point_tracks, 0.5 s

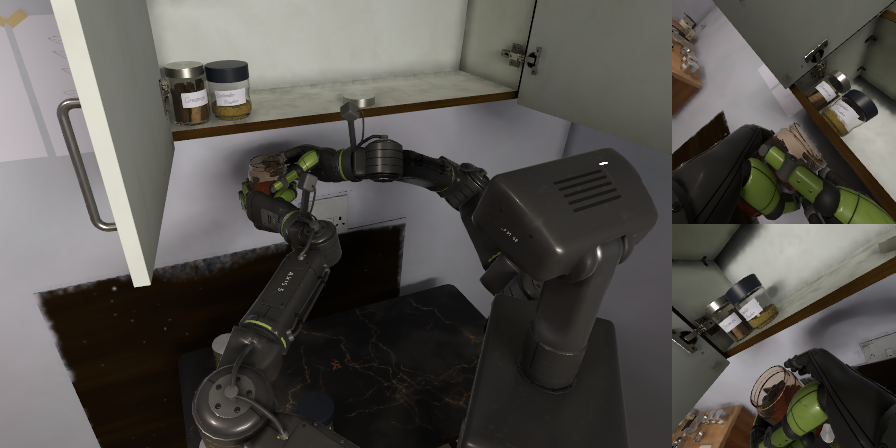R -124 -96 874, -92 40 -2, -23 -48 84, 96, tips 15 -13 123, 20 104 125, 4 106 125, -13 107 122, -28 104 102. L -129 -81 907, 2 -52 85, 100 1 -1, 51, tips 17 -13 123, 20 -80 124, 3 -77 125, -12 -80 122, -29 -96 106. Camera 1000, 0 -86 -51
0: (328.0, 148.7, 0.877)
1: (274.3, 185.7, 0.825)
2: (267.6, 161.9, 0.923)
3: (0.015, -0.013, 0.123)
4: (0.020, 0.104, 0.125)
5: (0.004, 0.106, 0.125)
6: (-0.013, 0.107, 0.122)
7: (-0.028, 0.104, 0.102)
10: (261.4, 212.2, 0.805)
11: (288.4, 182.4, 0.907)
12: (252.9, 182.0, 0.908)
13: (0.017, -0.013, 0.123)
14: (0.020, -0.080, 0.124)
15: (0.003, -0.077, 0.125)
16: (-0.012, -0.080, 0.122)
17: (-0.029, -0.096, 0.106)

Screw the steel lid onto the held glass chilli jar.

0: (358.3, 127.7, 0.873)
1: (308.3, 168.7, 0.829)
2: (298.1, 145.4, 0.925)
4: (0.021, 0.105, 0.125)
10: (262.0, 212.4, 0.805)
11: (285.2, 182.6, 0.907)
12: (257.3, 182.2, 0.907)
13: (0.020, -0.056, 0.110)
14: (0.020, -0.056, 0.120)
15: (0.004, -0.063, 0.122)
16: (-0.012, -0.075, 0.121)
17: (-0.028, -0.094, 0.107)
